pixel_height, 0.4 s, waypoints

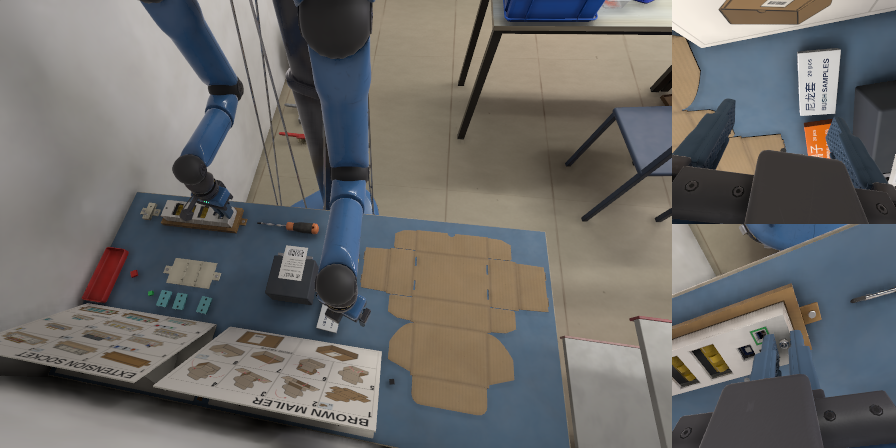R -429 857 481, 0 100 0, 95 0 -31, 14. L -60 814 168, 0 100 0, -87 0 50, 94. Base. Camera 921, -9 89 44, 99 10 0

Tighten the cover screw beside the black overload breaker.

R225211063500500500494 B500500500
